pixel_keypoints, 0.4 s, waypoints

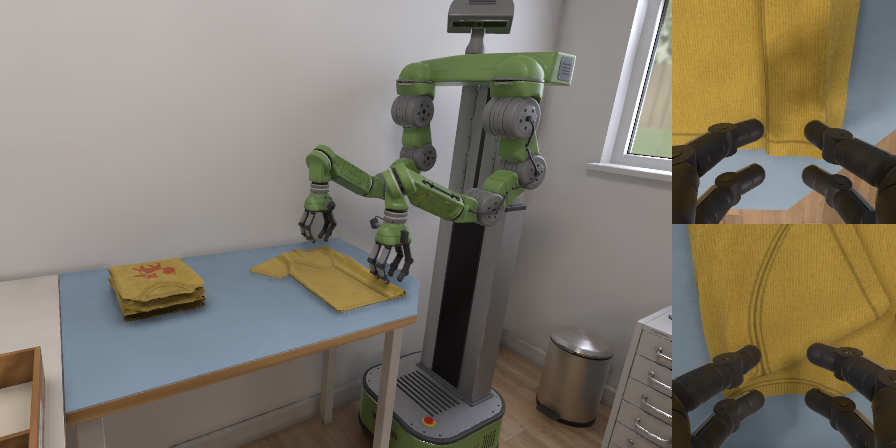R -62 42 1383, -6 96 27, -84 10 -53, 31, tips 18 -23 147, 18 24 146, -18 23 146, -18 -23 146. L 141 136 1116, -6 96 27, 84 -10 54, 27, tips 18 21 147, 18 -22 147, -18 -21 147, -18 22 147. Base. Camera 1282, 7 -96 -27

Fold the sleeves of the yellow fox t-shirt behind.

R461467451469520454452524449t500500500i500500500m500500500r500500500 L537511464538576464527580467t500497499i500504499m500503499r500497499 B500500500
